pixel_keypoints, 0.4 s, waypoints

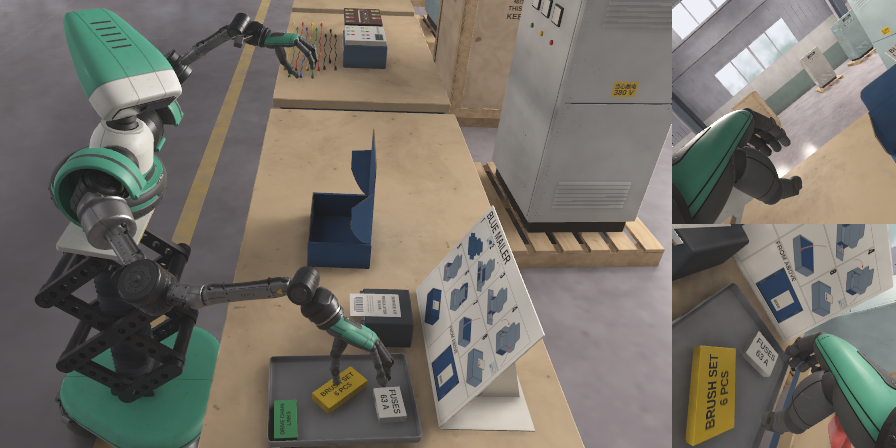R 44 300 1194, 1 98 18, 99 -3 10, 70, tips 15 4 124, 21 90 125, 4 90 125, -13 90 122, -27 90 109. L -93 -452 1777, 53 76 38, -83 36 43, 42, tips 15 -18 125, 21 -75 126, 4 -75 125, -12 -76 122, -28 -78 109. Base. Camera 1012, 4 -82 -56

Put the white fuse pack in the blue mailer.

R521639500497728500545725500t500500500i500499500m500499500r500499500l500501499 L444214500460274499475261501t500499500i500500500m500500500r500499500l500500500 B543511500
